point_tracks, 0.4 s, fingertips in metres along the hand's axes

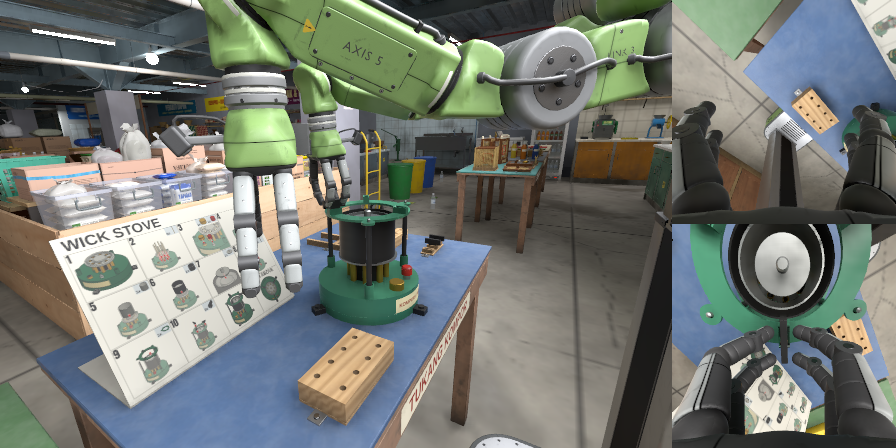R -10 -56 744, 12 95 30, 44 22 -87, 20, tips 19 -18 146, 18 18 146, -18 17 147, -18 -17 146. L -71 30 366, 4 96 28, -20 -27 94, 126, tips 18 83 141, 18 -82 142, -18 -82 142, -18 83 142. Base. Camera 1186, -4 -96 -28
0: (323.8, 143.3, 0.708)
1: (326.9, 196.5, 0.762)
2: (334.4, 199.2, 0.727)
3 thumb: (0.019, -0.018, 0.146)
4 index: (0.018, 0.018, 0.146)
5 middle: (-0.018, 0.017, 0.147)
6 ring: (-0.018, -0.017, 0.146)
10: (259.2, 138.6, 0.333)
11: (269.6, 231.3, 0.435)
12: (271.6, 278.9, 0.297)
13 thumb: (0.018, 0.083, 0.141)
14 index: (0.018, -0.082, 0.142)
15 middle: (-0.018, -0.082, 0.142)
16 ring: (-0.018, 0.083, 0.142)
base: (0.000, 0.000, 0.000)

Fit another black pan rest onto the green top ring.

0: (329.9, 120.8, 0.712)
1: (332.9, 175.3, 0.765)
2: (340.0, 177.1, 0.730)
3 thumb: (0.019, -0.018, 0.147)
4 index: (0.018, 0.019, 0.146)
5 middle: (-0.018, 0.018, 0.146)
6 ring: (-0.018, -0.018, 0.146)
10: (258.9, 138.8, 0.333)
11: (269.4, 231.5, 0.435)
12: (271.3, 279.0, 0.297)
14 index: (0.018, -0.083, 0.142)
